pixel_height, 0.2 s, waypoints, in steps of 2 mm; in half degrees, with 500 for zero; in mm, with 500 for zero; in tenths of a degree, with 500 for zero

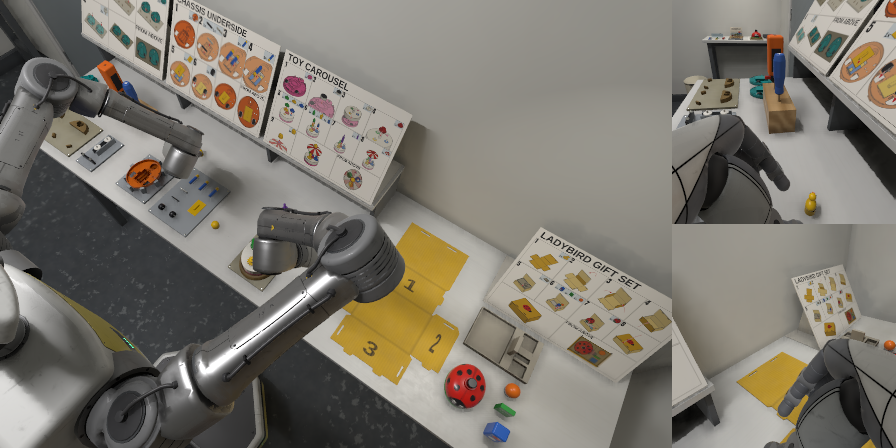R 27 969 474, 11 81 58, 99 -2 -16, 15, tips 15 29 134, 16 73 136, 7 47 80, -11 44 71. L -424 1086 855, 28 81 52, 88 1 -48, 18, tips 15 -27 134, 17 -75 135, 7 -48 81, -11 -43 71. Base. Camera 2015, 4 88 48, 100 -4 0

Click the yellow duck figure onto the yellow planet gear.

R329240523499500500499t500499500i500499500m500500500r500500500 L191151433502482498499t501500500i500500500m500500500r500500500 B500501500
